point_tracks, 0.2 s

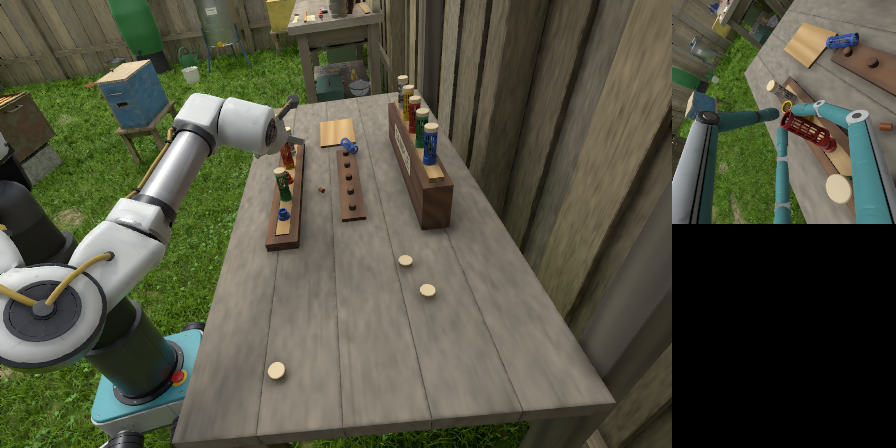R -135 -210 864, 2 -18 98, 28 94 16, 20, tips 0 -14 197, 18 8 198, -16 6 199. Base. Camera 1316, -12 -76 -63
0: (269.7, 133.5, 0.746)
1: (277.2, 128.8, 0.860)
2: (282.3, 145.1, 0.867)
3: (0.000, -0.014, 0.197)
4: (0.018, 0.008, 0.198)
5: (-0.016, 0.006, 0.199)
base: (0.000, 0.000, 0.000)

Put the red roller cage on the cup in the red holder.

0: (268.6, 134.9, 0.761)
1: (277.5, 129.9, 0.874)
2: (279.2, 140.3, 0.880)
3: (0.000, -0.013, 0.197)
4: (0.011, 0.006, 0.197)
5: (-0.008, 0.005, 0.197)
